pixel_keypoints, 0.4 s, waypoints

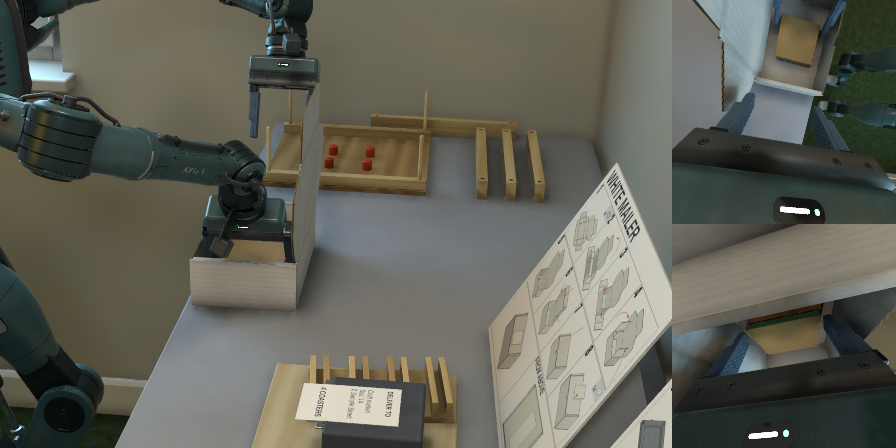R -127 51 1712, 4 62 79, -99 -5 10, 104. L -90 -150 1830, -7 100 -1, -99 -6 8, 78. Base. Camera 1575, 2 -92 -40

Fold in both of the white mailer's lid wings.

R407465495 L449253500414359500476364500 B500500500
